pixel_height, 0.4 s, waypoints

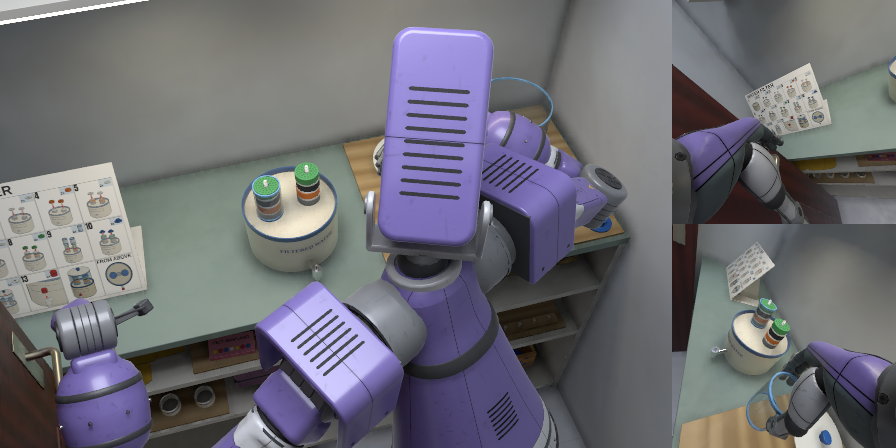R 103 1079 986, 1 100 0, -88 1 48, 53, tips 15 12 124, 24 81 126, 7 80 126, -10 43 56. L -415 996 558, 0 100 0, 67 0 -74, 96, tips 15 12 123, 21 -106 124, 4 -106 125, -13 -107 122. Base. Camera 1307, -2 78 63, 100 3 0

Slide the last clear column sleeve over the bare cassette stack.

R336140312500505501485t501515498i500493499m500491498r500500501 L098343312500500500500 B500500500
